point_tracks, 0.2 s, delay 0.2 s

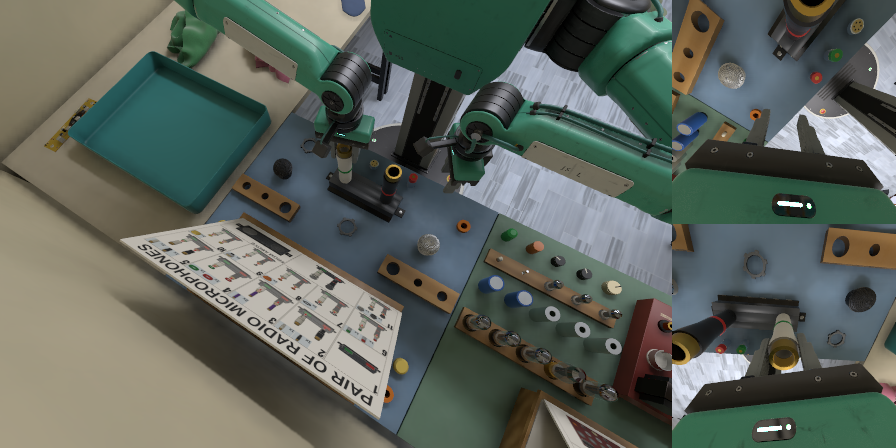R 20 -159 687, 3 34 94, -96 -26 12, 38. L 247 -100 660, 4 34 94, 4 -94 33, 40. Base. Camera 745, -4 -33 -94
0: (343.5, 118.8, 0.574)
1: (356.0, 156.5, 0.683)
2: (331.5, 150.6, 0.691)
10: (468.1, 146.1, 0.547)
11: (446.2, 165.5, 0.670)
12: (448.7, 190.0, 0.650)
base: (0.000, 0.000, 0.000)

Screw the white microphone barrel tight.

0: (343.3, 118.9, 0.574)
1: (345.6, 157.2, 0.683)
2: (341.6, 150.5, 0.690)
10: (467.9, 146.2, 0.547)
11: (446.1, 165.6, 0.670)
12: (448.6, 190.1, 0.650)
